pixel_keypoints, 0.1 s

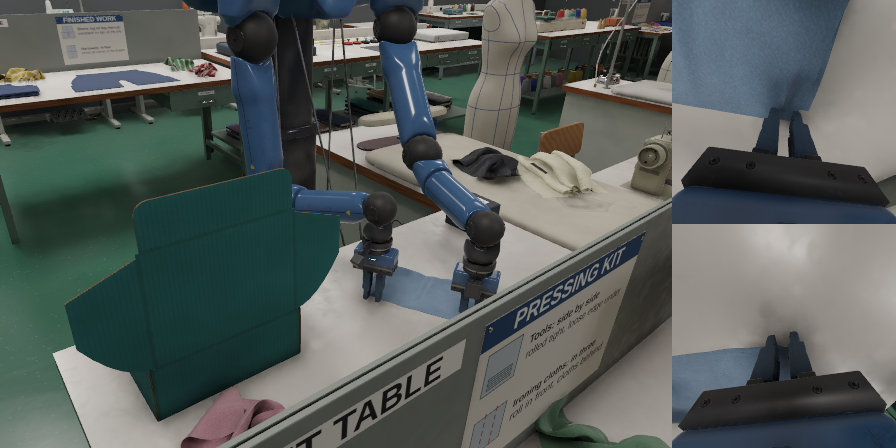R 88 167 1223, -4 90 43, -93 -19 31, 18. L 299 211 1152, -4 90 43, 93 20 -32, 18. Base. Camera 724, 3 -89 -46

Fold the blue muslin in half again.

R540538500542606501530602499 L638569501637641502623636500 B500500500
